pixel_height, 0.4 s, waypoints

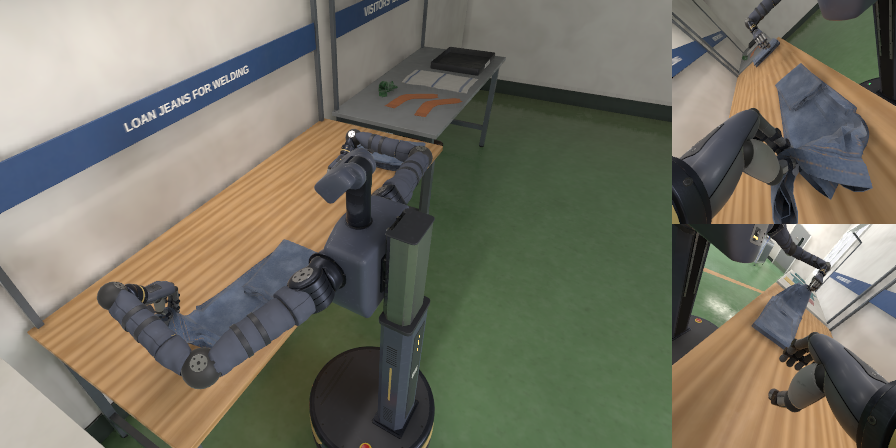R -29 1021 1493, -14 97 -21, -52 -25 -82, 46, tips 15 16 124, 21 77 125, 4 77 126, -12 78 122, -27 79 109. L -530 990 831, 7 99 11, -53 13 -84, 4, tips 14 -27 123, 21 -46 124, 3 -47 125, -13 -47 122, -28 -49 110. Base. Camera 1184, -3 63 77, 100 4 0

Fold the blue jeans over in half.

R339187163500500500499t500500500i500500500m500500499l500500500 L180294226497500502496t505466486i497518491m502510494r500500500l500499500 B500500500
